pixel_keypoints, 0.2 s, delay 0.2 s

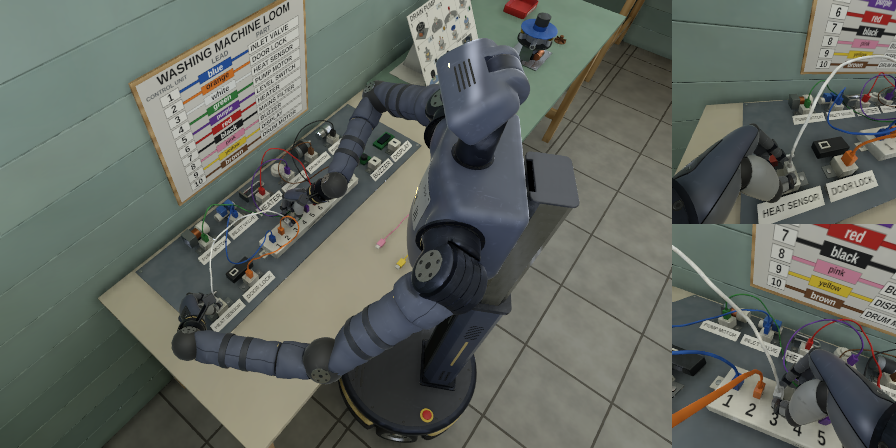R -145 -13 1395, -28 75 60, -74 -56 36, 5, tips 16 32 124, 16 60 126, 7 45 63, -10 43 56, -22 42 51. L -328 210 1232, 39 4 92, 79 49 -36, 5, tips 16 -33 124, 15 -60 126, 7 -45 63, -10 -43 56, -22 -42 51. Base. Camera 1194, 3 -58 -81

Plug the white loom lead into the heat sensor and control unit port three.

R463445507456495508452490506t502528489i505472487m500500500r500500500l501499500 L349625505382619506377615504t501475490i505527488m500500500r500500500l501501500 B500500500
